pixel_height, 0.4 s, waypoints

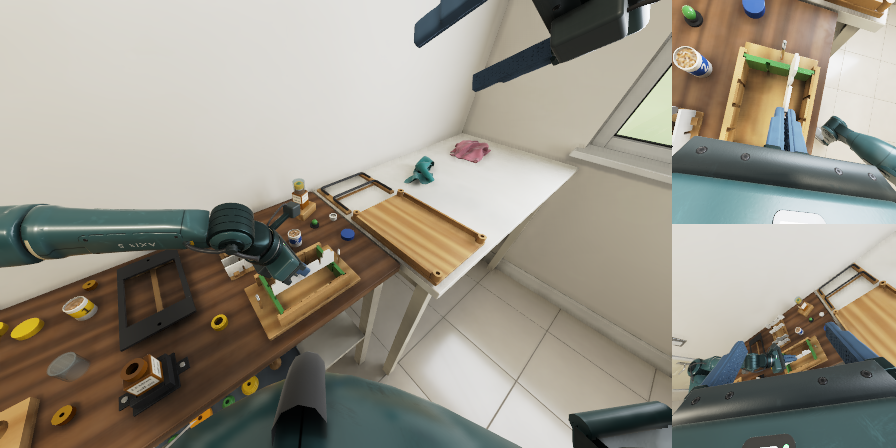R 136 23 306, -57 52 64, 82 40 41, 110. L -75 408 315, 39 87 30, 60 0 -80, 3. Base. Camera 502, 0 66 75, 100 0 0

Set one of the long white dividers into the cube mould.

R459056479 L301270088500500500497 B500500500
